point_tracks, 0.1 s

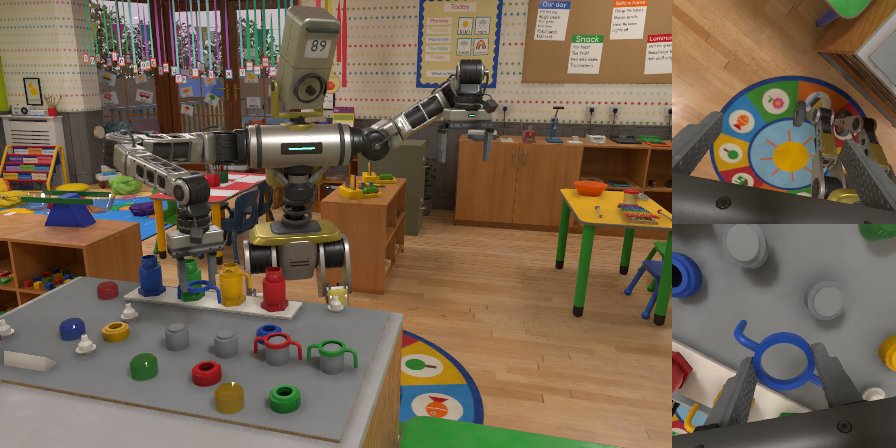R -303 130 1166, 0 96 26, -86 13 -49, 52. L 329 -172 1360, 0 96 27, -98 5 -20, 110. Base. Camera 571, 0 -96 -27
0: (193.5, 229.8, 1.135)
1: (213.1, 279.2, 1.184)
2: (180.9, 285.4, 1.148)
10: (466.6, 108.2, 1.327)
11: (439.6, 156.7, 1.347)
12: (486.7, 155.3, 1.373)
base: (0.000, 0.000, 0.000)

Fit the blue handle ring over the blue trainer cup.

0: (182.3, 218.5, 1.169)
1: (200.9, 267.0, 1.219)
2: (171.1, 272.4, 1.185)
10: (466.5, 108.1, 1.327)
11: (439.5, 156.7, 1.346)
12: (486.6, 155.2, 1.373)
